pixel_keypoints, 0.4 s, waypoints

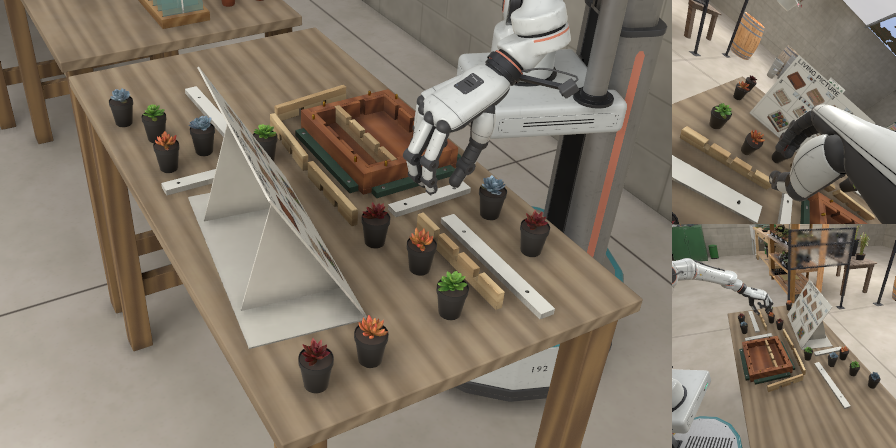R 180 -77 1414, -18 83 53, -87 12 -48, 36, tips 21 38 177, 33 95 178, 9 95 178, -14 57 94, -31 56 85. Base. Camera 914, 1 -80 -60

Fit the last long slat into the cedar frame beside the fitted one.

R648396459644488463615496461t500500499i500500500m500500500r500500500l501500500
